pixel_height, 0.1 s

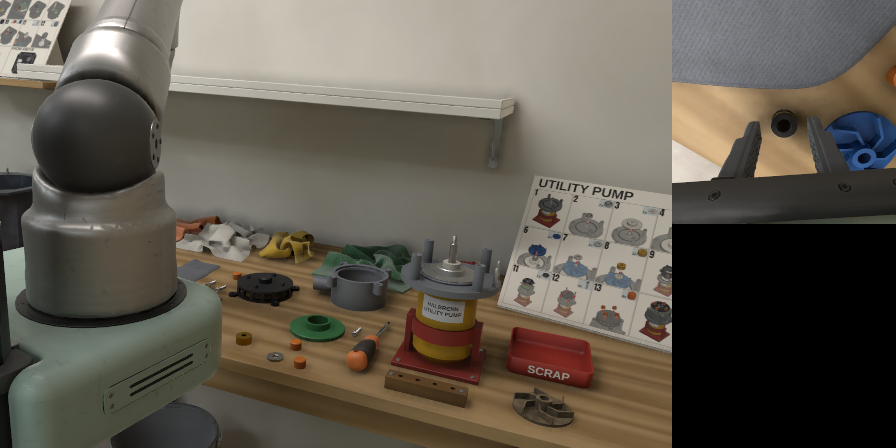R -346 421 1002, 0 100 0, 92 0 39, 43. Base. Camera 448, 2 25 97, 100 -7 0

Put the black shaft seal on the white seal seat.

R136299014500500500500 B500500500
